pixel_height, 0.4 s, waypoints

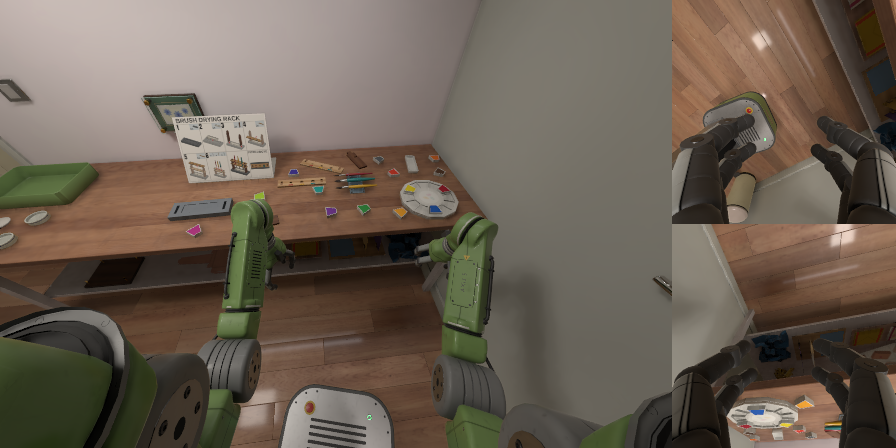R 317 630 401, 3 95 32, -100 0 7, 69, tips 18 -44 147, 18 41 147, -18 41 147, -18 -41 147. L -183 637 356, 6 100 -4, 49 0 87, 69, tips 18 44 147, 18 -41 147, -18 -41 147, -18 41 147. Base. Camera 711, 0 75 66, 100 0 0

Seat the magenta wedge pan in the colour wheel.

R432256082504500499485t500509500i500491499m500491499r500509499 L277271075500414499491t500495500i500503500m500503500r500497500
